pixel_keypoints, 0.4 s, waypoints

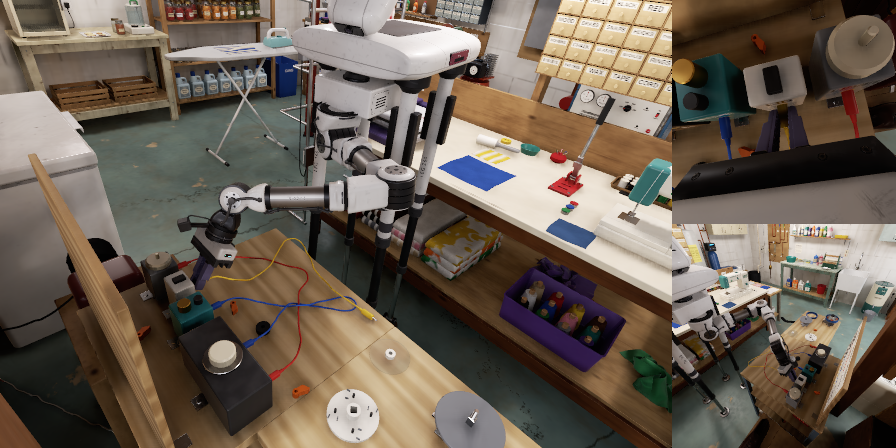R -325 136 893, -46 87 19, -67 -48 57, 13. Base. Camera 710, 9 -81 -58

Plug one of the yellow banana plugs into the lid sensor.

R382518500367592496358575506 B500500500
